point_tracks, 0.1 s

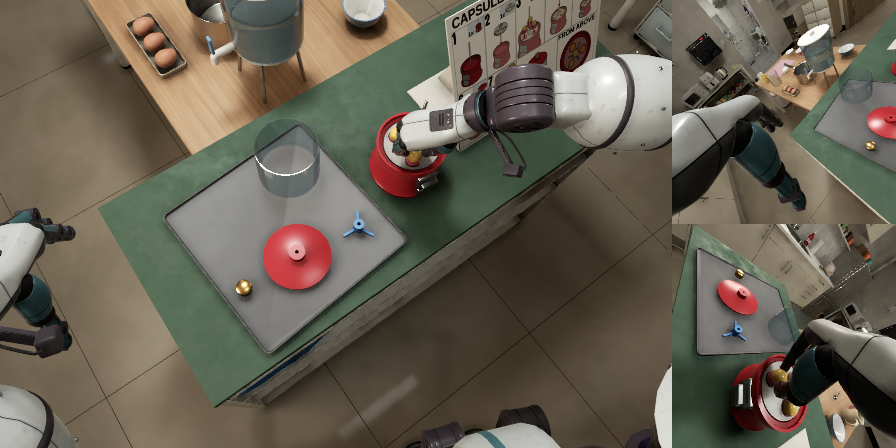R 151 -140 943, -4 12 99, -100 -4 -3, 9, tips 21 37 153, 24 77 154, 9 55 81. L -356 77 639, -3 36 93, 21 92 -34, 119, tips 21 14 152, 30 -130 154, 6 -130 154. Camera 962, 3 -36 -93
0: (428.9, 130.1, 0.824)
1: (422.4, 149.6, 0.943)
2: (407.2, 148.9, 0.942)
3: (0.021, 0.037, 0.153)
4: (0.024, 0.077, 0.154)
5: (0.009, 0.055, 0.081)
10: (3.3, 255.6, 0.527)
11: (59.2, 336.9, 0.616)
12: (57.5, 233.2, 0.663)
13: (0.021, 0.014, 0.152)
14: (0.030, -0.130, 0.154)
15: (0.006, -0.130, 0.154)

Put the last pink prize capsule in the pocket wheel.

0: (428.4, 131.4, 0.827)
1: (419.7, 150.6, 0.947)
2: (409.2, 150.1, 0.946)
3: (0.022, 0.044, 0.151)
4: (0.025, 0.071, 0.153)
5: (0.009, 0.056, 0.080)
10: (3.3, 255.6, 0.527)
11: (59.3, 336.8, 0.616)
12: (57.5, 233.1, 0.663)
